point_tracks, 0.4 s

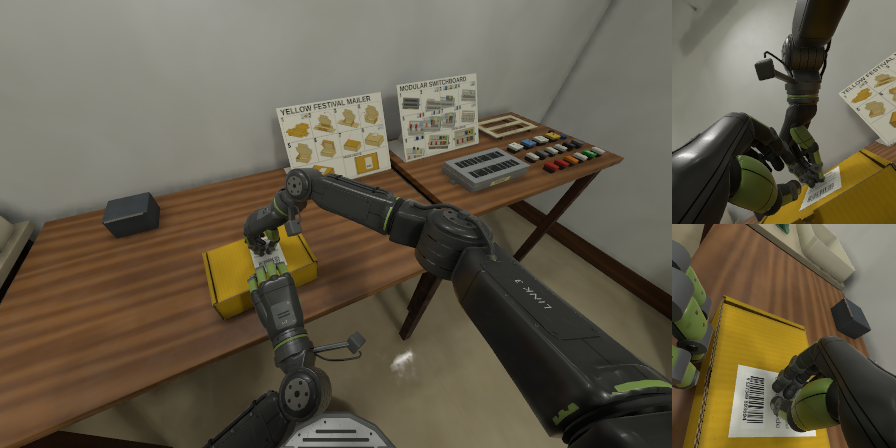R -178 67 624, -6 71 70, -100 0 -8, 3, tips 15 39 124, 21 58 126, 4 57 125, -13 57 122, -28 60 110. L -121 110 522, -36 -21 91, 20 94 29, 18, tips 15 -30 125, 21 -63 125, 5 -63 125, -13 -64 122, -27 -66 109. Base. Head 0 45. Camera 586, 0 -71 -71
0: (256.9, 214.7, 0.540)
1: (269.3, 249.4, 0.625)
2: (260.1, 249.5, 0.623)
3: (0.015, 0.039, 0.124)
4: (0.021, 0.058, 0.126)
5: (0.004, 0.057, 0.125)
6: (-0.013, 0.057, 0.122)
7: (-0.028, 0.060, 0.110)
10: (288.2, 303.7, 0.413)
11: (280.1, 282.9, 0.528)
12: (275.4, 267.2, 0.517)
13: (0.015, -0.030, 0.125)
14: (0.021, -0.063, 0.125)
15: (0.005, -0.063, 0.125)
16: (-0.013, -0.064, 0.122)
17: (-0.027, -0.066, 0.109)
base: (0.000, 0.000, 0.000)
head: (-0.001, 0.785)

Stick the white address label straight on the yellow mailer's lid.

0: (259.2, 221.3, 0.549)
1: (271.6, 254.7, 0.634)
2: (261.3, 254.8, 0.632)
3: (0.015, 0.036, 0.125)
10: (288.9, 304.4, 0.412)
11: (280.6, 283.5, 0.526)
12: (275.8, 267.7, 0.515)
16: (-0.013, -0.063, 0.122)
base: (0.000, 0.000, -0.001)
